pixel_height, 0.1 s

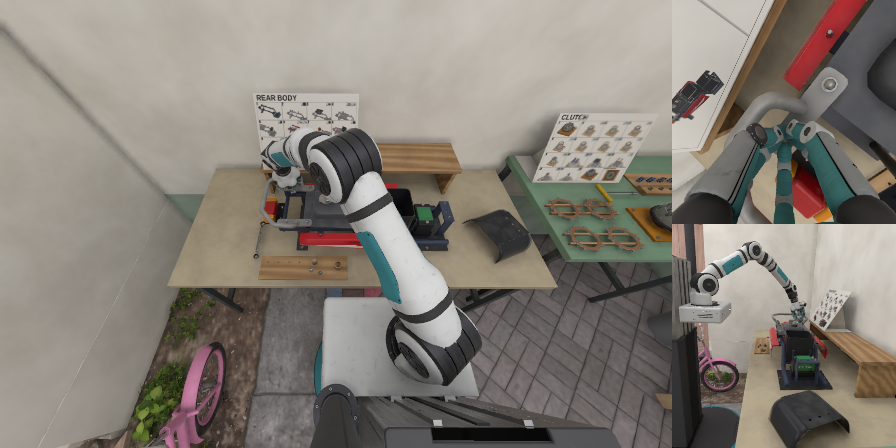R -188 708 658, 1 93 38, -34 36 -87, 8, tips 0 -8 147, 8 -5 146, 12 8 147, -7 11 145, -10 -2 147. Base. Head 0 57. Camera 906, 0 84 54, 100 0 0

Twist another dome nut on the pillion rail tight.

R290184196500548520492t500512493i489508492m483490490r504491494l518503489 B500500500
